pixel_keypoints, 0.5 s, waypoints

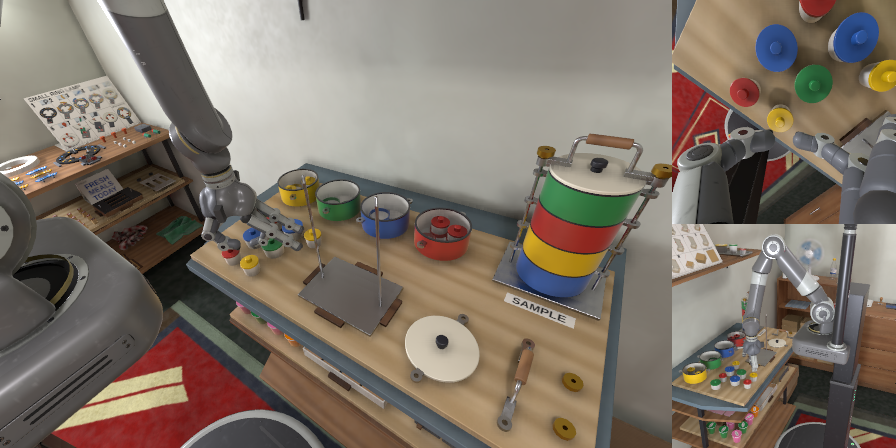R -210 52 744, 11 78 62, 99 -10 -5, 21, tips 0 -23 158, 30 124 157, 0 21 160, -30 125 157. Base. Camera 582, -11 -78 -62

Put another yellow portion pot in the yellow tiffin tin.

R391470499401534499415531499t500500500i500500501m500500500r500499501 B500500500
